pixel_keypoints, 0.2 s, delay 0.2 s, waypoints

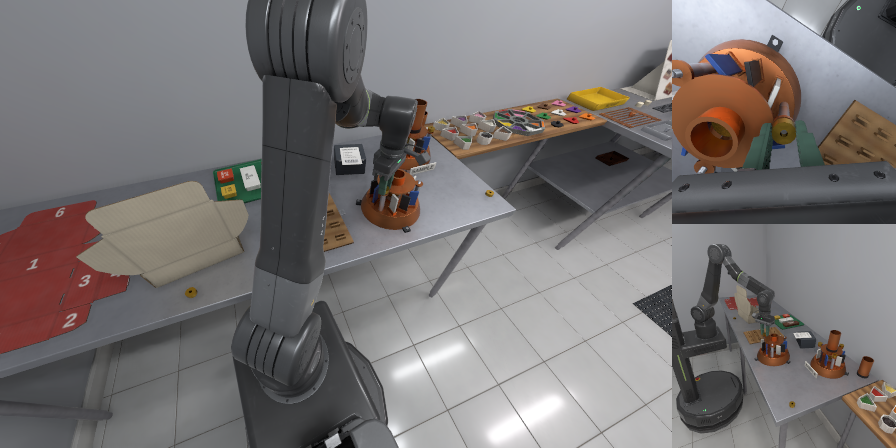R 149 -110 745, 0 65 76, -58 62 -53, 26. Base. Head -26 49. Camera 636, 0 -65 -76

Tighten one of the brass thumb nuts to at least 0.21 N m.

R554394500553444486542445515
